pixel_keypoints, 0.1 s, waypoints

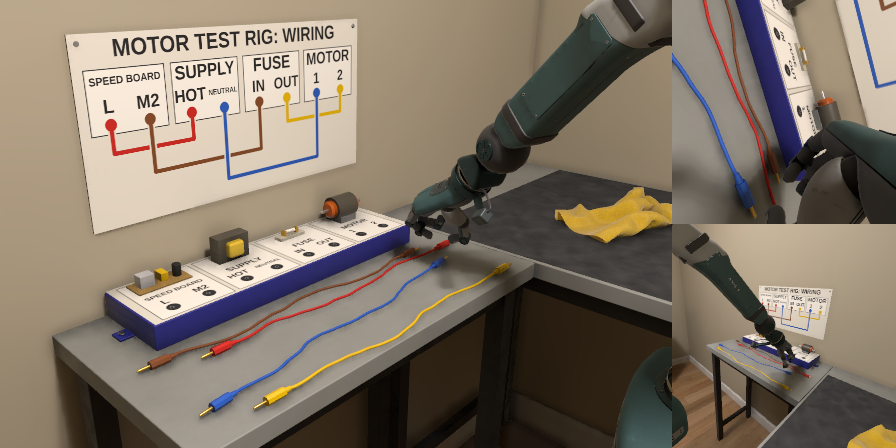R 179 28 1097, 22 71 67, -87 -17 46, 16, tips 17 24 107, 17 66 108, 6 44 74. Base. Camera 459, 0 -94 -35

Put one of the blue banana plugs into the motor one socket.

R594444499611525500594520498t501503500i500499500m500499500 B500500500
